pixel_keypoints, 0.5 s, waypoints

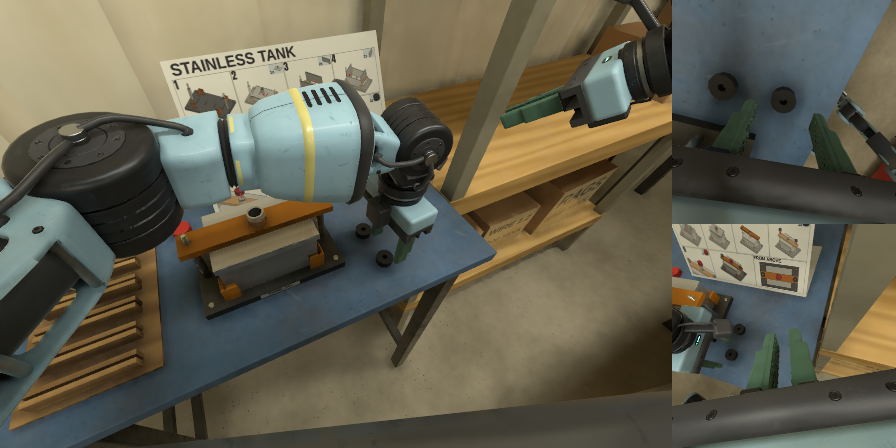R 258 -157 423, -56 8 83, 64 -59 49, 13. L 91 31 506, 0 64 76, 49 67 -56, 57. Base. Head -5 50. Camera 465, 0 -64 -77

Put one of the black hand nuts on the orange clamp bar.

R790275500 L558483585560572573537526568 B500500500
